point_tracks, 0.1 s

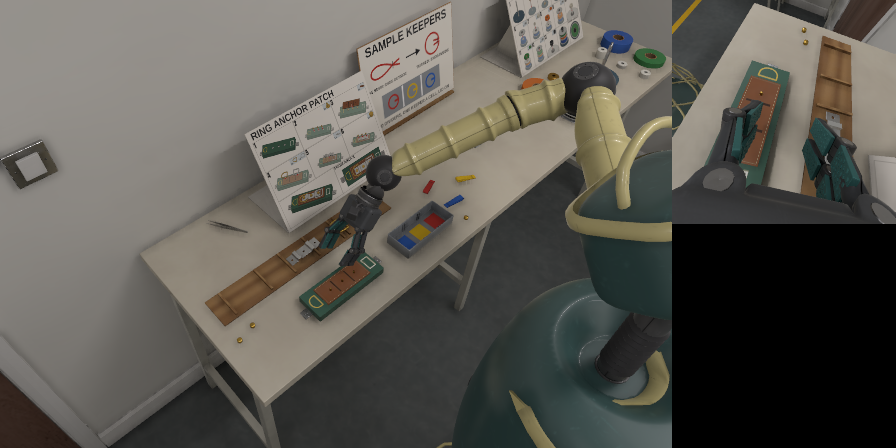R 5 69 1349, -47 83 30, -67 -56 49, 64. Camera 1943, 0 -66 -75
0: (360.3, 210.7, 1.313)
1: (348.5, 260.3, 1.329)
2: (326.1, 240.8, 1.370)

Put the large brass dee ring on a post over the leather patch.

0: (358.3, 196.7, 1.342)
1: (347.0, 245.3, 1.360)
2: (325.2, 226.5, 1.400)
